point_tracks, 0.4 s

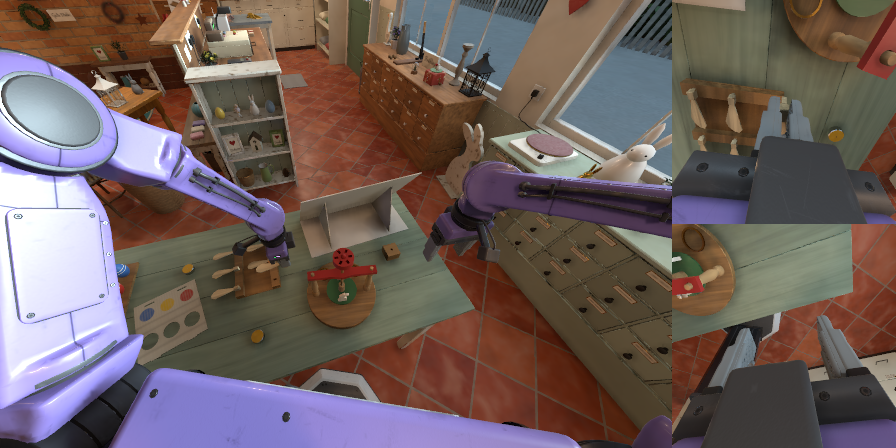R 259 66 538, 0 62 78, 98 -15 12, 70. L -153 109 671, 4 61 79, 25 76 -60, 11. Base. Camera 1530, 0 -62 -78
0: (465.7, 218.6, 0.444)
1: (425.4, 253.6, 0.533)
2: (460.1, 247.4, 0.544)
10: (273.3, 237.2, 0.576)
11: (284.5, 264.0, 0.662)
12: (283.3, 255.2, 0.680)
base: (0.000, 0.000, 0.000)

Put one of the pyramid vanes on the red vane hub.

0: (465.6, 218.6, 0.444)
1: (425.3, 253.6, 0.532)
2: (460.0, 247.4, 0.543)
10: (298.2, 216.6, 0.508)
11: (305.7, 248.4, 0.596)
12: (304.8, 242.1, 0.609)
